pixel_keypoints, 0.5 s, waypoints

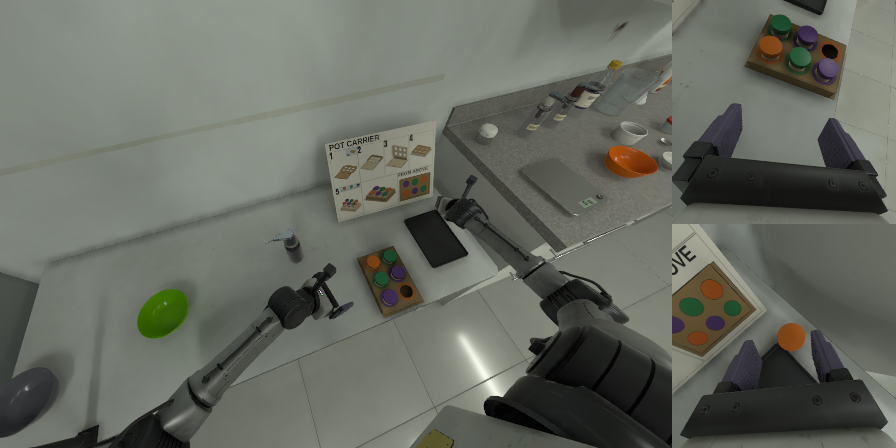R 414 -74 868, 20 -25 95, 96 23 -15, 62. L 3 194 679, 65 0 76, 52 72 -46, 94. Base. Camera 787, 0 -53 -85

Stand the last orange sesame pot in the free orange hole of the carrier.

R623470514603459512626466510 L469614499 B500500500
